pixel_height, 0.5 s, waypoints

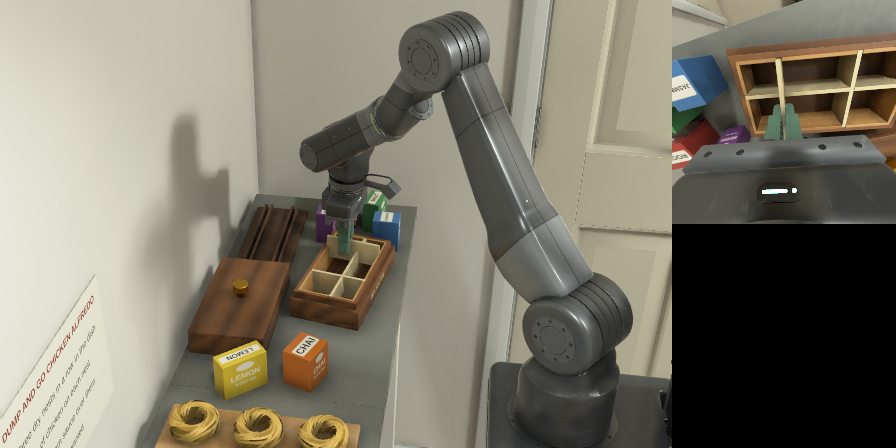R 22 989 1534, -2 100 1, -32 0 -95, 4. Base. Camera 1051, 0 52 85, 100 0 0

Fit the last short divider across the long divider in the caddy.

R345245059500500500496 B500500500
